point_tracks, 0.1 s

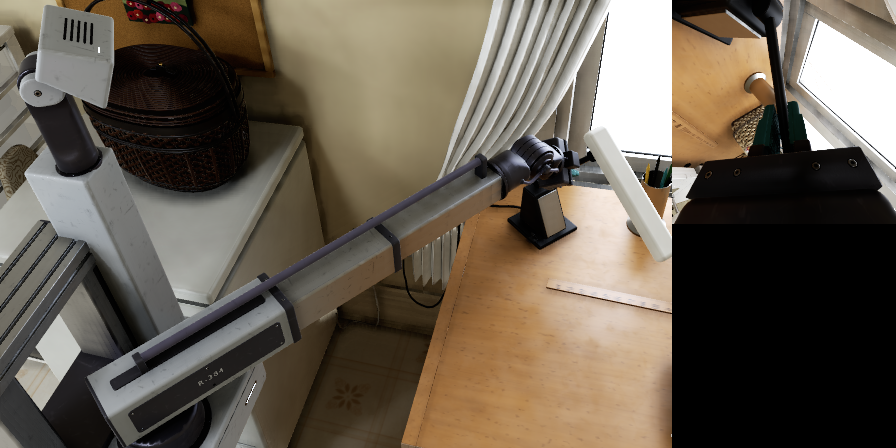R 493 -117 1597, 63 7 78, -9 -98 16, 14. Base. Camera 2084, -12 -70 -71
0: (543.5, 160.1, 1.504)
1: (567.7, 175.5, 1.595)
2: (565.6, 160.1, 1.600)
base: (0.000, 0.000, 0.000)

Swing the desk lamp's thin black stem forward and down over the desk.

0: (546.3, 161.6, 1.502)
1: (568.6, 178.1, 1.594)
2: (567.6, 162.9, 1.599)
